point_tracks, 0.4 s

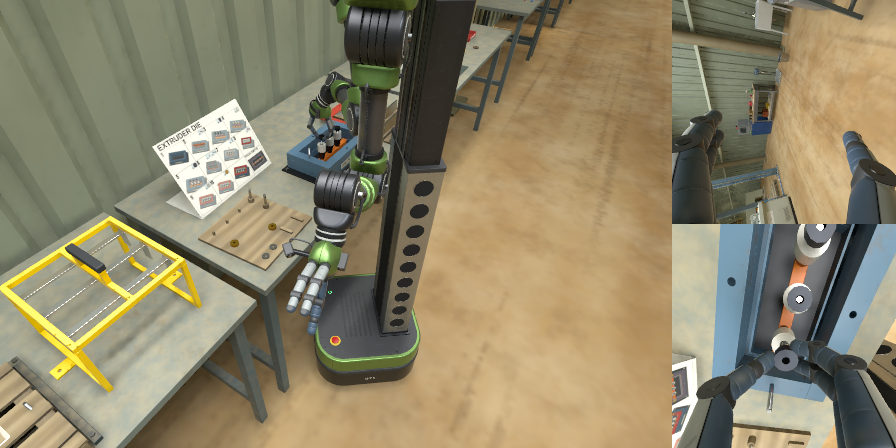R -61 -365 1644, 1 73 69, 98 15 -17, 15, tips 0 -17 145, 12 15 146, -12 16 146. L -52 165 702, -27 86 -43, 9 46 88, 126, tips 0 75 145, 12 -74 147, -12 -74 147. Base. Camera 1846, 1 -73 -68
0: (319.2, 107.8, 1.561)
1: (316.2, 134.2, 1.647)
2: (324.4, 135.1, 1.641)
3: (0.000, -0.017, 0.145)
4: (0.012, 0.015, 0.146)
5: (-0.012, 0.016, 0.146)
10: (325.0, 255.4, 0.753)
11: (311.5, 326.1, 0.766)
12: (298.7, 304.7, 0.637)
13: (0.000, 0.075, 0.145)
14: (0.012, -0.074, 0.147)
15: (-0.012, -0.074, 0.147)
base: (0.000, 0.000, 0.000)

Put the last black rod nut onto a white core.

0: (318.7, 110.6, 1.569)
1: (317.6, 136.8, 1.654)
2: (322.4, 137.3, 1.651)
3: (0.000, -0.007, 0.141)
4: (0.012, 0.006, 0.143)
5: (-0.012, 0.007, 0.143)
10: (325.0, 255.4, 0.753)
11: (311.5, 326.2, 0.766)
12: (298.7, 304.7, 0.637)
